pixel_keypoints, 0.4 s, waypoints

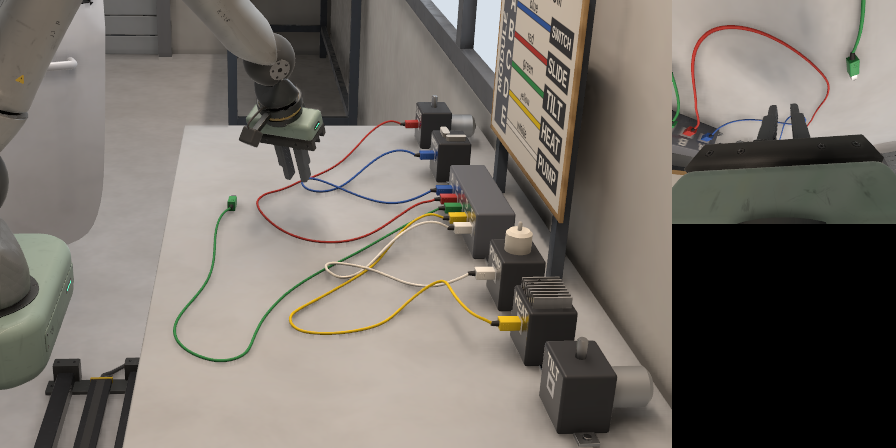R -63 -84 1664, 16 71 69, -91 -17 38, 18. Base. Camera 643, 3 -92 -39

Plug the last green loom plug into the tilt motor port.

R400339511416424516393422508 B500500500
